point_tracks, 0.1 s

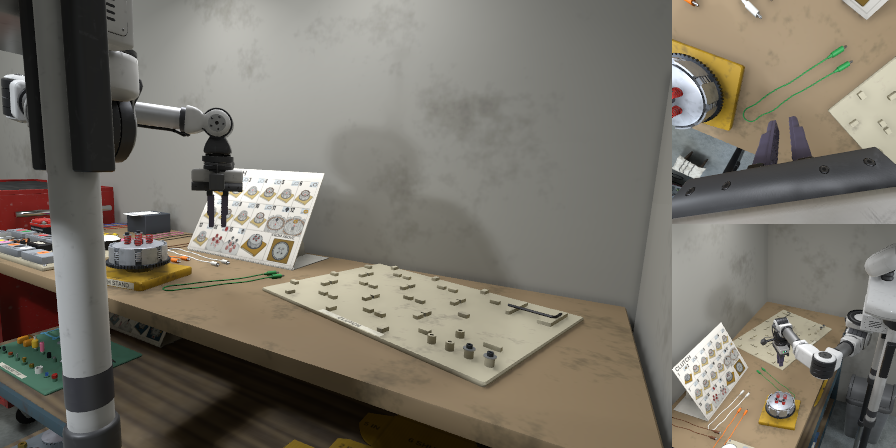R -276 -5 987, -5 99 15, 98 1 21, 16. Base. Camera 299, 4 -99 -14
0: (217.0, 169.0, 0.970)
1: (208.7, 220.7, 0.984)
2: (224.6, 220.9, 0.991)
base: (0.000, 0.000, 0.000)

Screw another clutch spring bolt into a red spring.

0: (234.5, 169.9, 0.952)
1: (226.1, 222.8, 0.963)
2: (242.1, 222.6, 0.976)
